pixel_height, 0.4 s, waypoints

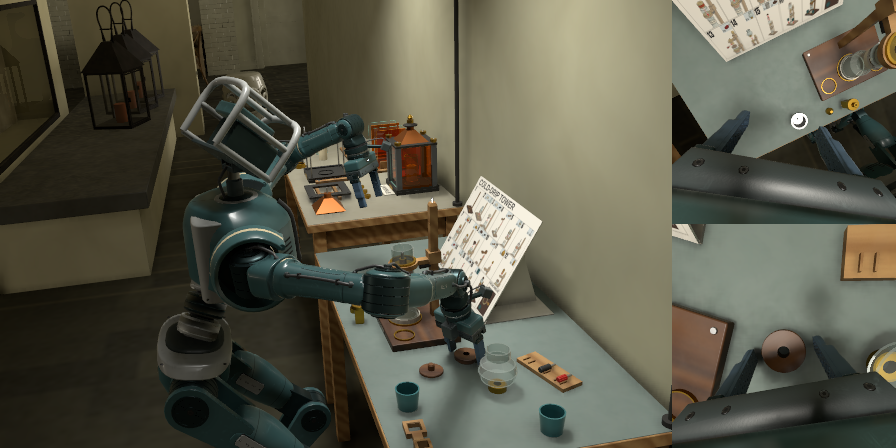R 249 878 1438, 19 97 17, 64 1 -77, 78. L 56 629 1884, 22 97 -12, -48 0 -88, 92. Base. Camera 897, -2 35 94, 100 7 0

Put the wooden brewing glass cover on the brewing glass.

R465352019499500499460 L370197269 B500500500
